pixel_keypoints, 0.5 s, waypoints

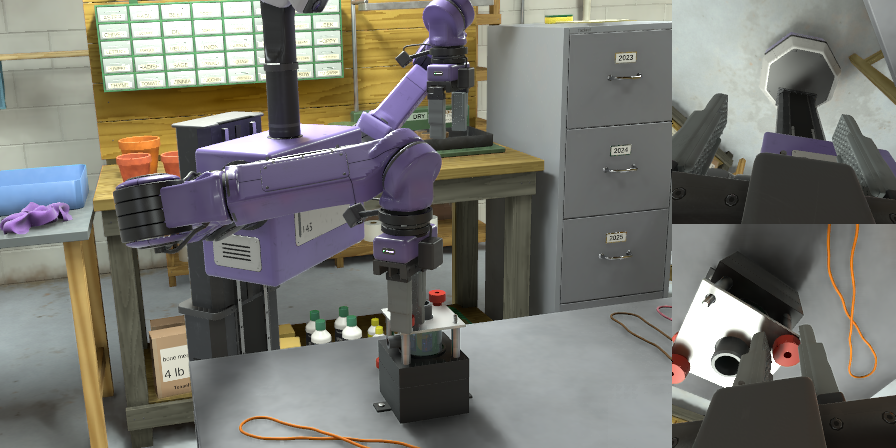R 96 126 1062, 4 97 26, -53 24 -82, 27. L 215 -183 1516, 4 96 26, -51 24 -82, 94. Base. Camera 550, -4 -96 -26

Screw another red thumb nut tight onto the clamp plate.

R562512496572633495557648498 L611261501599363501622350501 B500500500
